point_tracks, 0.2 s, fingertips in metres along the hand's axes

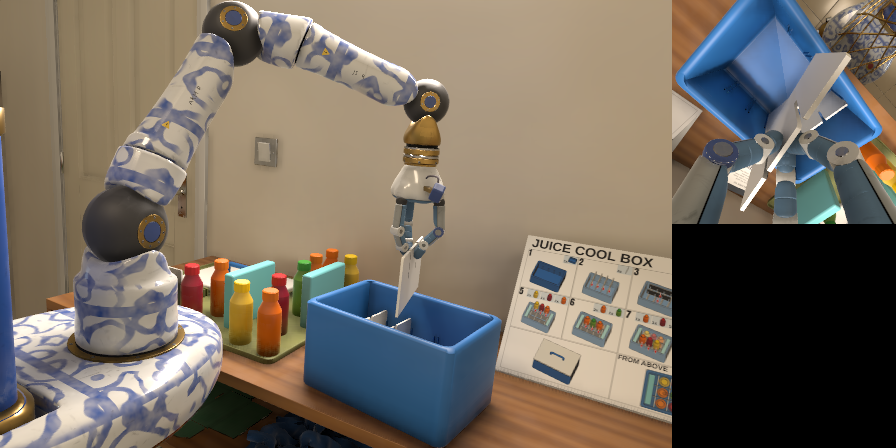R 132 46 907, -6 98 20, -94 -13 32, 0, tips 0 -9 146, 5 5 145, -5 5 146. Base. Camera 493, 6 -98 -20
0: (417.6, 180.7, 0.882)
1: (416.7, 250.1, 0.904)
2: (405.4, 248.4, 0.910)
3 thumb: (0.000, -0.009, 0.146)
4 index: (0.005, 0.005, 0.145)
5 middle: (-0.005, 0.005, 0.146)
base: (0.000, 0.000, 0.000)

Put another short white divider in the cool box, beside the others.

0: (413.7, 185.1, 0.888)
1: (424.6, 255.2, 0.901)
2: (395.6, 252.1, 0.918)
3 thumb: (0.000, 0.017, 0.128)
4 index: (-0.022, -0.013, 0.119)
5 middle: (0.025, -0.015, 0.118)
